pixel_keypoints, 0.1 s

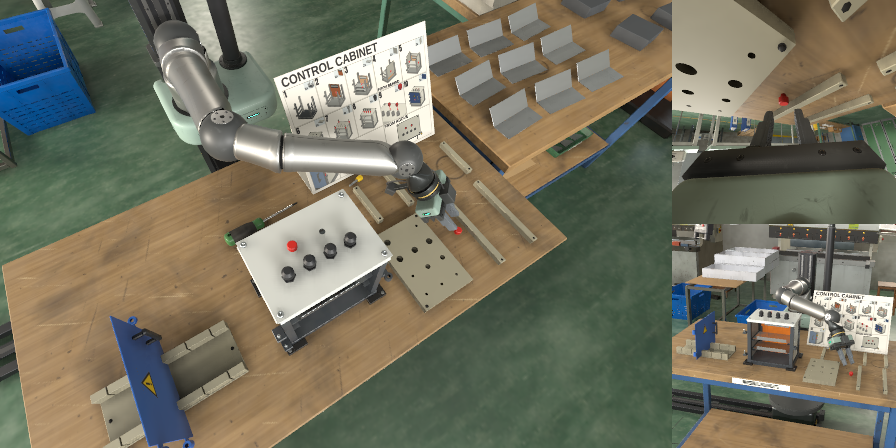R 280 -12 800, 64 53 55, 30 -84 46, 29. Base. Camera 750, 2 -47 -88

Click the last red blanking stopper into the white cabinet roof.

R593453510
